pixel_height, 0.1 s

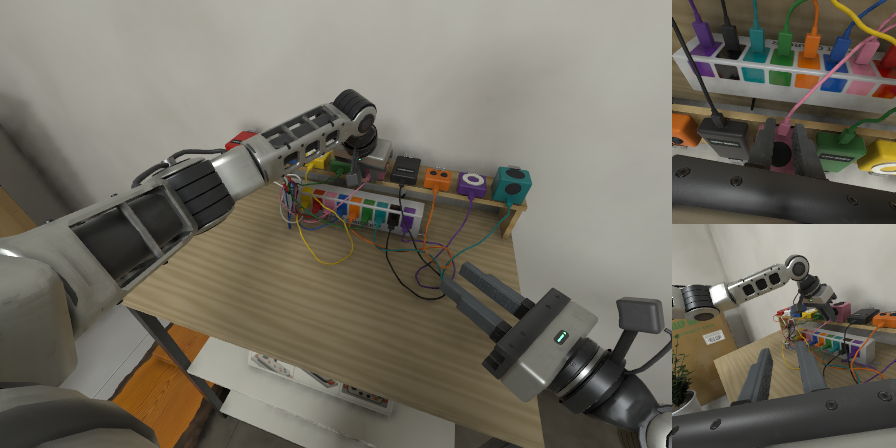R 154 296 223, -59 0 81, 81 0 59, 29. L 75 375 587, 22 87 45, -90 0 44, 21. Base. Head 25 42. Camera 505, 0 67 74, 100 0 0

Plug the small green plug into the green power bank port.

R460280209 L367174130500500500479 B500500500
